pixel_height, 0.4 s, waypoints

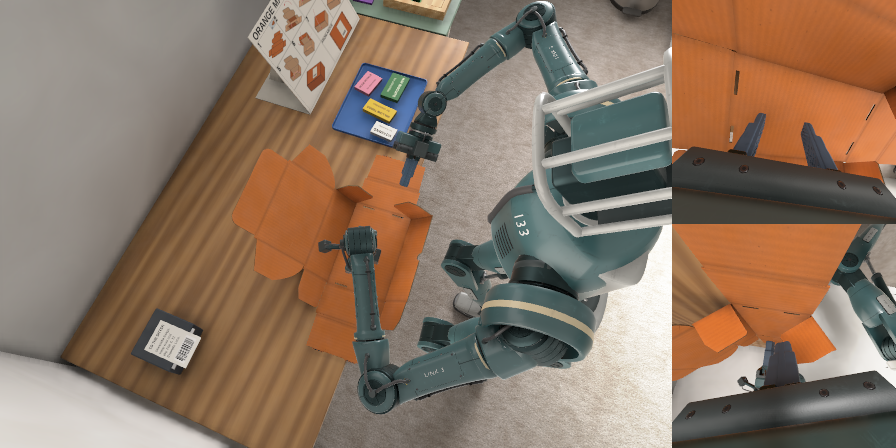R 119 1082 593, -32 60 -73, 93 32 -15, 0. L 2 1124 392, 2 99 15, 31 -15 94, 50. Base. Camera 1171, -5 91 40, 100 6 0

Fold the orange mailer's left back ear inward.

R390189118524522464501 L350281047524462469476 B500500500
